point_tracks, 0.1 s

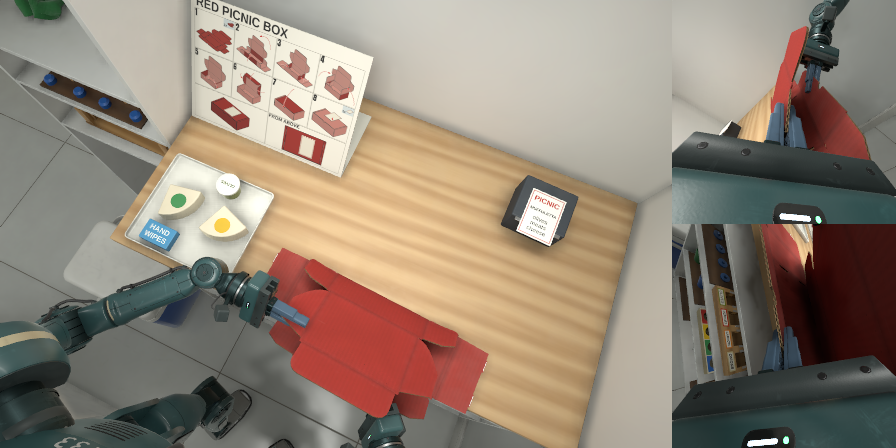R 60 320 889, -24 -70 67, 23 -71 -66, 3. L -68 193 855, 88 46 -10, -30 71 63, 3. Base. Camera 967, 0 -34 -94
0: (382.8, 441.3, 0.808)
1: (362.7, 382.9, 0.896)
2: (365.8, 377.6, 0.881)
10: (247.3, 292.7, 0.867)
11: (298.8, 325.0, 0.862)
12: (301.8, 318.2, 0.847)
base: (0.000, 0.000, 0.000)

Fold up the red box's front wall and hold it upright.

0: (383.4, 441.9, 0.808)
1: (362.9, 383.4, 0.896)
2: (365.6, 378.7, 0.882)
10: (247.7, 292.6, 0.870)
11: (299.1, 324.6, 0.866)
12: (301.8, 318.7, 0.854)
